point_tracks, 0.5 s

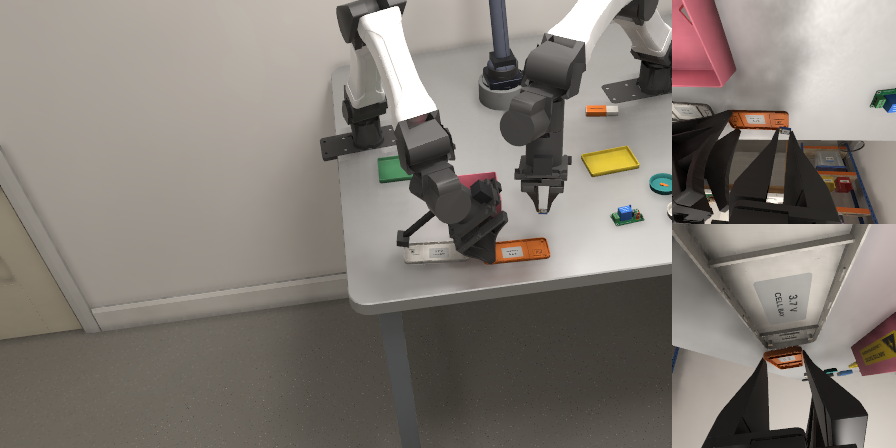R 257 43 1350, 78 47 41, 2 -68 73, 46. L 349 -32 1334, 7 92 38, 96 4 -27, 14. Camera 1798, -15 -72 -68
0: (434.6, 214.7, 1.300)
1: (488.1, 261.9, 1.325)
2: (483.4, 234.7, 1.374)
10: (544.2, 135.3, 1.289)
11: (552.6, 204.3, 1.330)
12: (531.7, 203.6, 1.339)

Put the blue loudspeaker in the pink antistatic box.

0: (434.5, 214.7, 1.300)
1: (487.9, 261.4, 1.326)
2: (483.4, 235.1, 1.373)
10: (527.2, 108.9, 1.329)
11: (522.0, 177.2, 1.375)
12: (505.6, 170.9, 1.393)
